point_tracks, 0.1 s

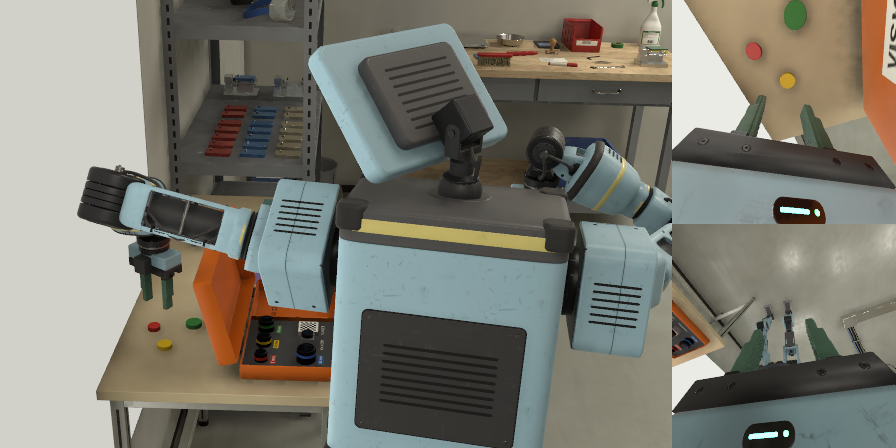R 395 44 1748, -3 91 41, 98 10 -16, 58. L -383 160 1868, -3 91 41, 81 26 -52, 49. Base. Camera 1052, 3 -91 -41
0: (539.0, 189.4, 1.698)
1: (512.0, 242.6, 1.754)
2: (551.6, 246.8, 1.742)
10: (153.3, 247.4, 1.818)
11: (168.2, 302.6, 1.850)
12: (145.3, 292.8, 1.886)
base: (0.000, 0.000, 0.000)

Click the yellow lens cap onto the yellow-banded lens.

0: (538.9, 189.5, 1.698)
1: (511.8, 242.8, 1.755)
2: (551.4, 246.9, 1.742)
10: (154.7, 265.8, 1.835)
11: (169.4, 320.2, 1.867)
12: (146.7, 310.0, 1.903)
